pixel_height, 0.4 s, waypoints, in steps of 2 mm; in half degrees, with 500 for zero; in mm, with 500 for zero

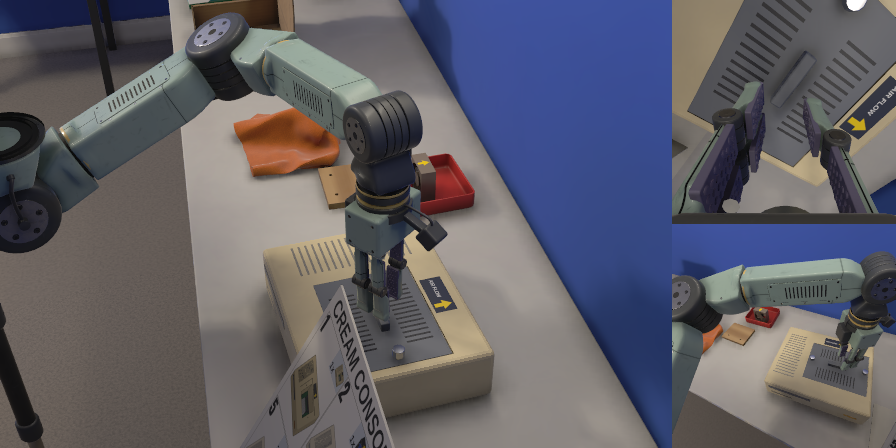R 29 792 908, 0 100 0, 64 0 76, 31. Camera 1706, -2 60 80, 100 4 0

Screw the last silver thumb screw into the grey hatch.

R389306458500395500500
